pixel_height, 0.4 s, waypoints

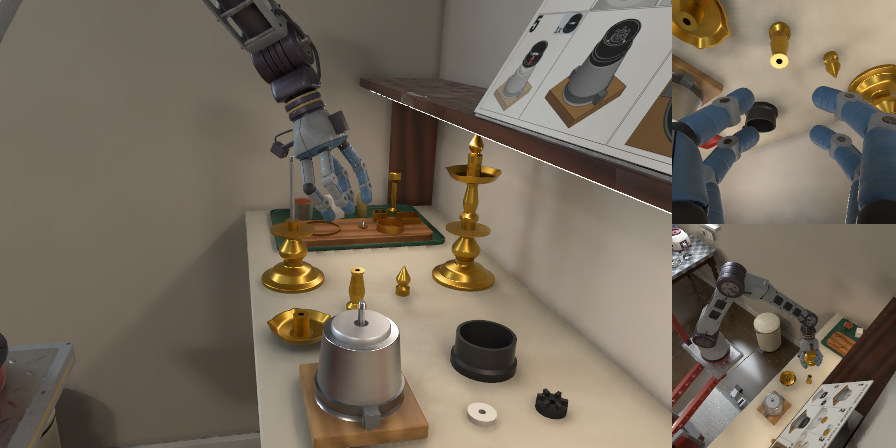R 21 249 808, 41 88 -22, 45 1 89, 46, tips 19 -31 147, 18 31 146, -18 31 146, -18 -31 146. Base. Camera 426, 1 33 94, 100 -2 0

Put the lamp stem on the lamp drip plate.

R354252098508500514501t500500500i500500500m500499500r500500500 B500500500
